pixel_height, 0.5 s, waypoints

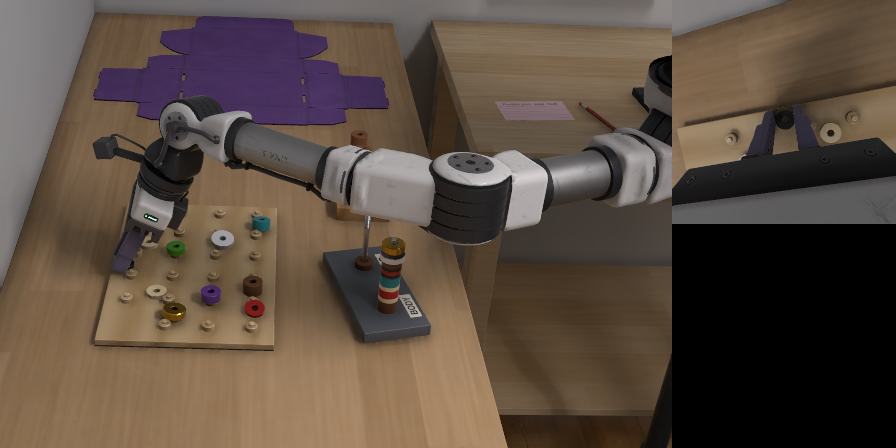R -234 840 1254, -42 91 -2, -5 -1 100, 25. Base. Camera 866, 3 52 85, 100 -6 0

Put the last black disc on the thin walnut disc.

R121233061500500500494
